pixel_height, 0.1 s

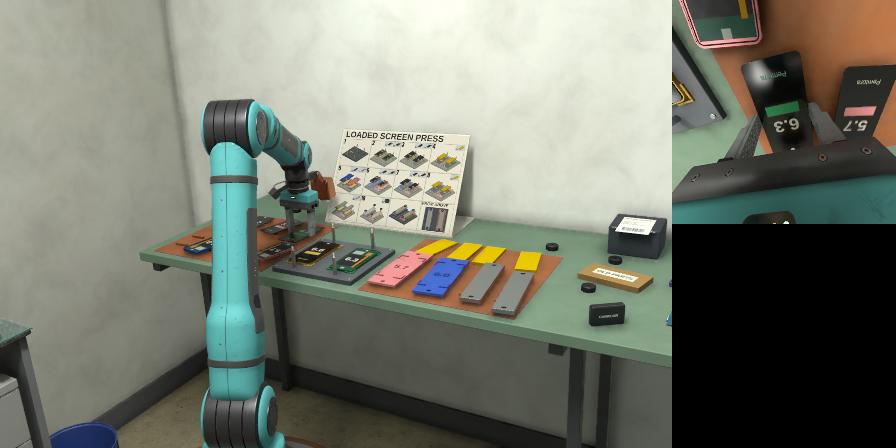R -148 663 1944, 0 100 0, -81 0 59, 66. Base. Camera 683, -2 32 95, 100 7 0

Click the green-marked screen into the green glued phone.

R300223038500500500497 B500500500
